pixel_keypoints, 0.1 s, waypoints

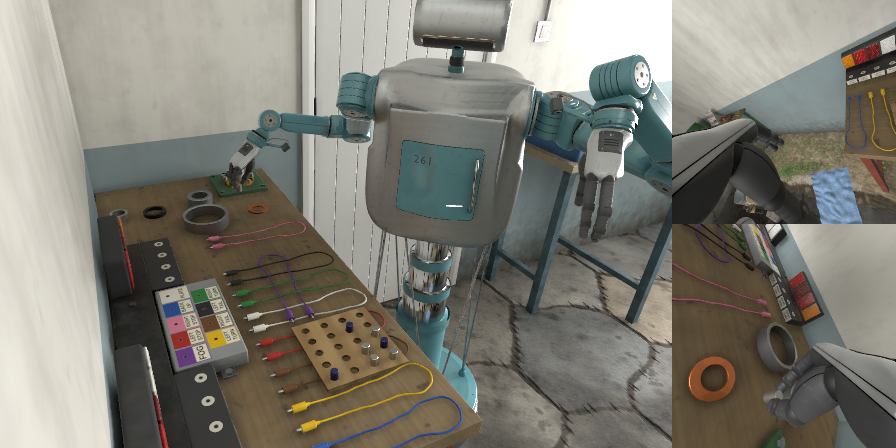R -308 -126 1556, -26 77 58, -59 35 -73, 4, tips 16 33 124, 16 59 125, 7 45 63. L 403 -15 798, -3 87 49, 30 -46 84, 96, tips 15 12 123, 21 -106 124, 4 -106 125. Base. Camera 1578, 3 -87 -49

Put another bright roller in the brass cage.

R414376555412421553408422559t501511497i501490497m500500500 L767379500 B500500500
